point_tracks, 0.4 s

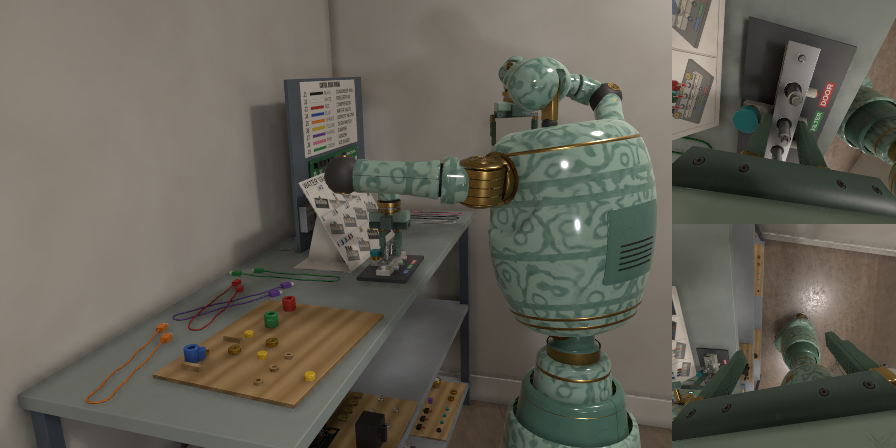R 550 -257 1808, 6 97 23, 100 -5 -6, 110. L 160 80 1691, 6 97 24, 93 3 -36, 33. Base. Camera 537, -6 -97 -23
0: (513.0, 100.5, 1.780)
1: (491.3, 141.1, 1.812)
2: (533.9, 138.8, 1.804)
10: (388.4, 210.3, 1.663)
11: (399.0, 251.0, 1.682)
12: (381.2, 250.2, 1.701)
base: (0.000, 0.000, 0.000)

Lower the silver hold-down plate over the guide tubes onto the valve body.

0: (512.9, 100.5, 1.780)
1: (491.2, 141.1, 1.812)
2: (533.8, 138.8, 1.804)
10: (388.3, 210.4, 1.663)
11: (401.4, 251.2, 1.680)
12: (378.6, 250.2, 1.704)
